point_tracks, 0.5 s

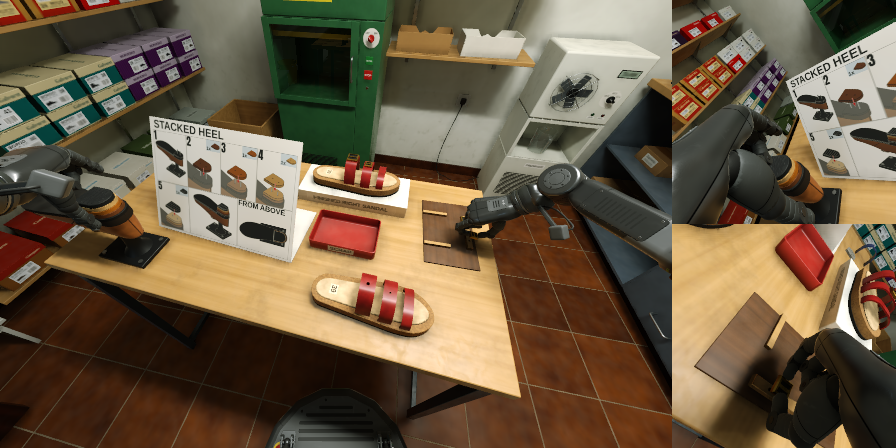R 365 31 667, 7 56 82, -98 -13 17, 8, tips 18 30 107, 18 61 108, 6 44 63, -10 42 56, -22 42 51. L -408 -50 420, -11 32 94, 23 93 -29, 63, tips 15 7 124, 15 -100 126, 7 -43 74, -10 -40 66, -22 -39 59. Base. Head 0 46. Camera 555, 0 -66 -75
0: (490.9, 206.9, 0.568)
1: (476.6, 235.3, 0.665)
2: (465.3, 233.8, 0.669)
3: (0.018, 0.030, 0.107)
4: (0.018, 0.061, 0.108)
5: (0.006, 0.044, 0.063)
6: (-0.010, 0.042, 0.056)
7: (-0.022, 0.042, 0.051)
10: (14.9, 151.5, 0.307)
11: (92.1, 216.2, 0.408)
12: (94.5, 172.1, 0.432)
13: (0.015, 0.007, 0.124)
14: (0.015, -0.100, 0.126)
15: (0.007, -0.043, 0.074)
16: (-0.010, -0.040, 0.066)
17: (-0.022, -0.039, 0.059)
base: (0.000, 0.000, 0.000)
head: (0.001, 0.799)

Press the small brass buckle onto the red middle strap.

0: (485.0, 204.2, 0.498)
1: (466.5, 233.3, 0.600)
2: (458.4, 234.5, 0.599)
3: (0.017, 0.033, 0.104)
4: (0.019, 0.054, 0.104)
5: (0.006, 0.045, 0.062)
6: (-0.011, 0.042, 0.056)
7: (-0.021, 0.041, 0.052)
10: (15.0, 151.5, 0.307)
11: (92.2, 216.1, 0.408)
12: (94.5, 172.1, 0.432)
15: (0.007, -0.044, 0.074)
16: (-0.010, -0.041, 0.066)
17: (-0.021, -0.039, 0.058)
head: (0.000, 0.799)
